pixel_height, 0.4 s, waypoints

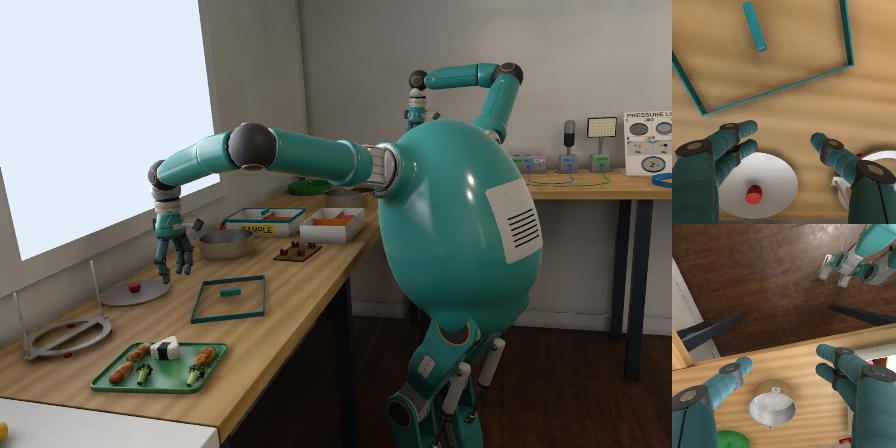R 269 263 1977, -8 100 4, -44 0 -90, 70, tips 0 -44 146, 12 43 147, -12 43 147. L -416 425 1244, -3 100 -6, -24 -7 -97, 58, tips 0 38 146, 12 -37 147, -12 -37 146. Base. Camera 507, -2 26 97, 100 7 0

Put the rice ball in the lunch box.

R415147244500500500501t500500500i500500500m500500500 L165294081504495498501t500500500i500500500m500500500
